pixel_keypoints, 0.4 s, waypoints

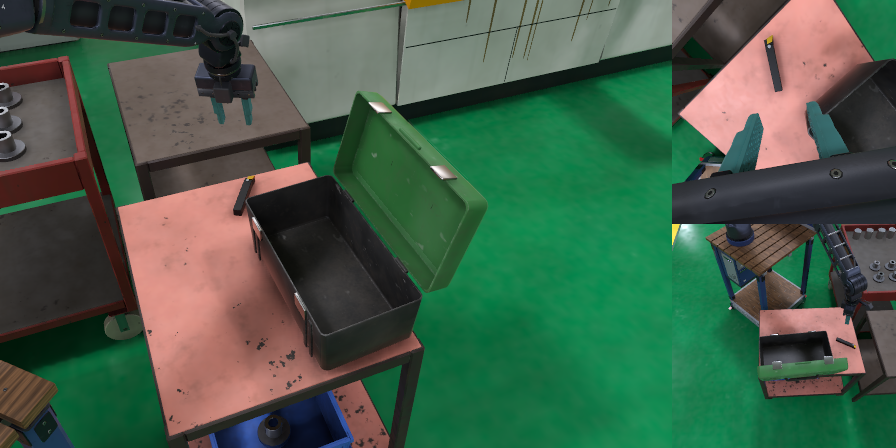R -210 -222 1232, 3 60 80, 100 6 -8, 47. Camera 1579, 2 -73 -69

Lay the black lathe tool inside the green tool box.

R394361616386415607414419608
